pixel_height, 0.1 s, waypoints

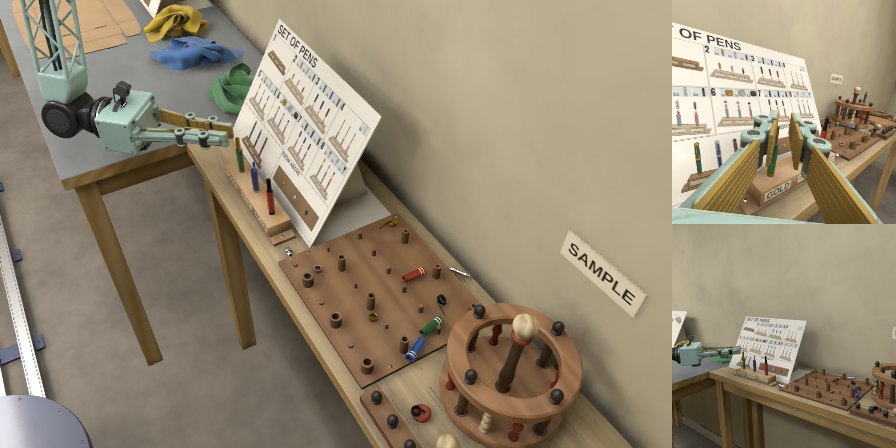R -240 740 997, 97 0 -22, -22 0 -97, 17. Camera 869, 0 71 71, 100 0 0

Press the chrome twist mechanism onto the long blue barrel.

R204113202503529504525
